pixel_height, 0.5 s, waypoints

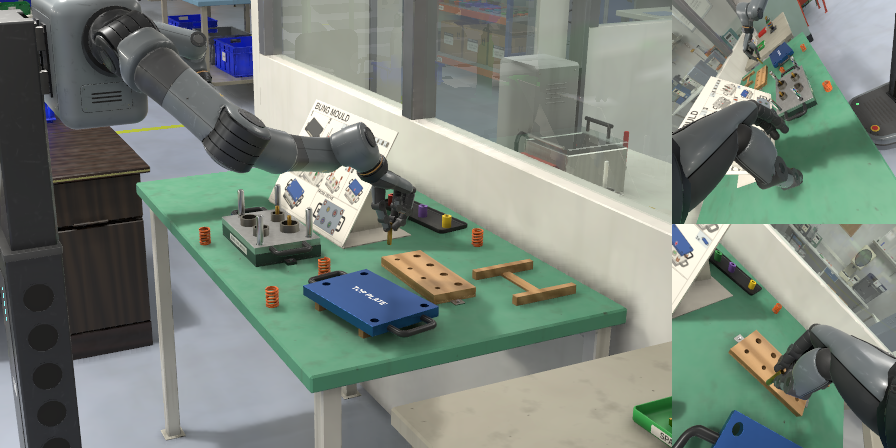R 112 690 1974, 1 100 0, 83 -1 56, 0, tips 16 36 123, 24 55 126, 6 50 122, -14 43 56. L -333 636 2512, 0 100 -1, -64 0 77, 61, tips 17 -8 124, 27 -85 125, 6 -86 125, -13 -40 67. Base. Camera 828, 0 33 94, 100 1 0

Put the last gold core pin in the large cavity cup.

R320189176501479501499t503510497i499488496m500501500r500500500 L208136192500500500499t500500500i500500500r500500500 B500500500
